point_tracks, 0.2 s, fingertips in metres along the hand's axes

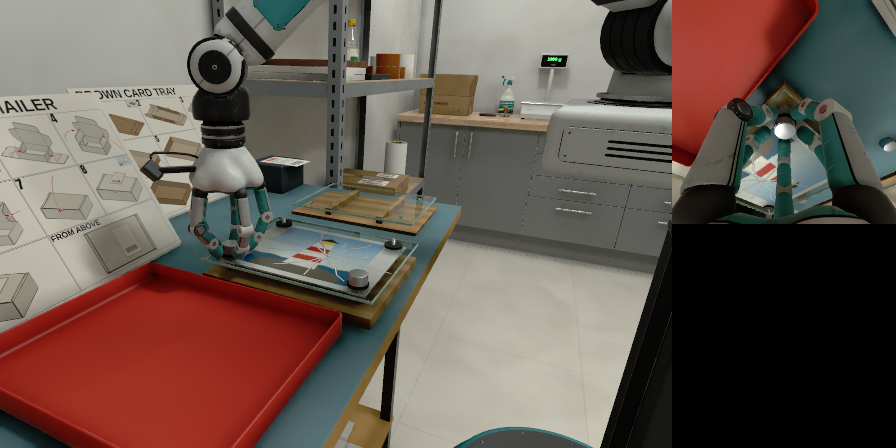R -160 29 647, -2 94 34, 58 -27 77, 35, tips 0 -25 147, 25 -8 146, 15 20 147, -15 21 147, -24 -8 147. Base. Camera 315, 3 -94 -34
0: (224.6, 164.5, 0.606)
1: (215.4, 248.0, 0.626)
2: (243.2, 237.1, 0.669)
3 thumb: (0.000, -0.025, 0.147)
4 index: (0.025, -0.008, 0.146)
5 middle: (0.015, 0.020, 0.147)
6 ring: (-0.015, 0.021, 0.147)
7 little: (-0.024, -0.008, 0.147)
base: (0.000, 0.000, 0.000)

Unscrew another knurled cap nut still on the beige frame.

0: (224.4, 164.6, 0.606)
1: (212.4, 245.6, 0.635)
2: (246.4, 239.5, 0.660)
3 thumb: (0.000, -0.024, 0.147)
4 index: (0.024, -0.007, 0.146)
5 middle: (0.014, 0.018, 0.147)
6 ring: (-0.014, 0.019, 0.147)
7 little: (-0.023, -0.007, 0.147)
